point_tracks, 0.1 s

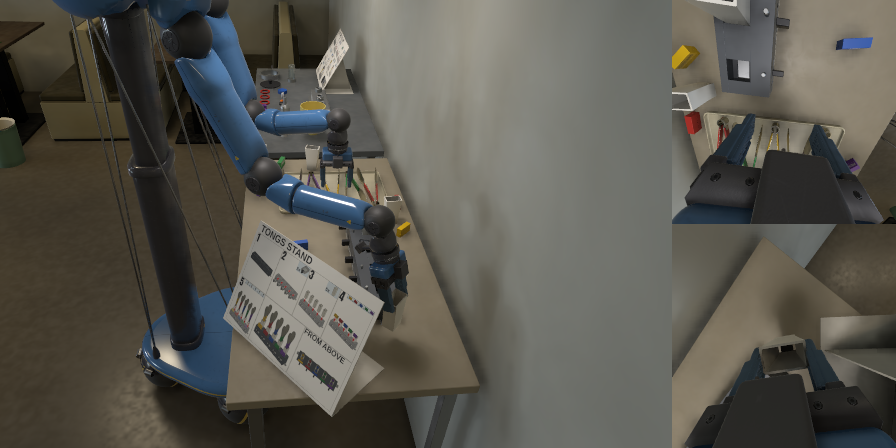R 150 190 1190, 22 88 41, -59 46 -66, 57. L 1 -140 1595, -3 81 58, -100 0 -5, 79. Base. Camera 992, 4 -81 -58
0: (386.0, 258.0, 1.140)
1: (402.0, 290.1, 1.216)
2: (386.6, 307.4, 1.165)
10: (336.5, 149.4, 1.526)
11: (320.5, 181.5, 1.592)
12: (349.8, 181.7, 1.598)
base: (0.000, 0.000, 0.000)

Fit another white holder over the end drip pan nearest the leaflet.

0: (387.2, 247.2, 1.147)
1: (402.2, 283.1, 1.212)
2: (385.3, 295.8, 1.173)
10: (336.4, 149.4, 1.525)
11: (320.5, 181.4, 1.592)
12: (349.7, 181.7, 1.597)
